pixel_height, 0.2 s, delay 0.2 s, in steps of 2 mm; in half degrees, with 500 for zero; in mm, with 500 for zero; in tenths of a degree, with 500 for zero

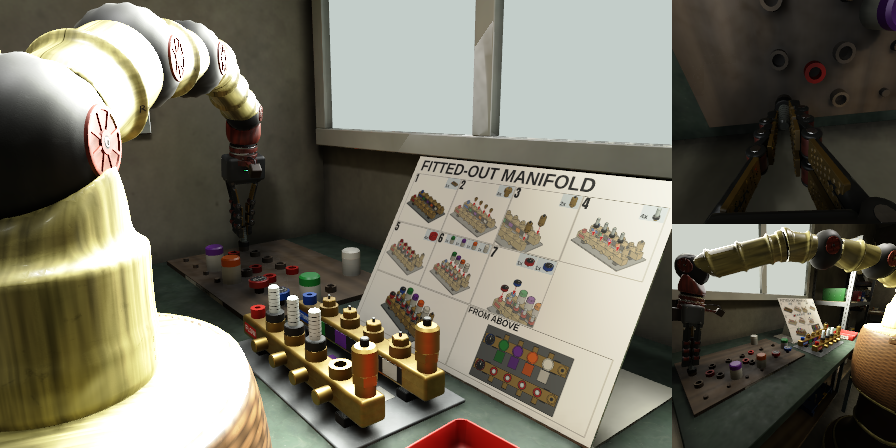R -233 296 1285, -10 98 16, -86 0 -51, 13. Base. Camera 1215, -1 22 97, 100 3 0

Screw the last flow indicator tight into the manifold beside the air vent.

R242226459500500500494 B500500500
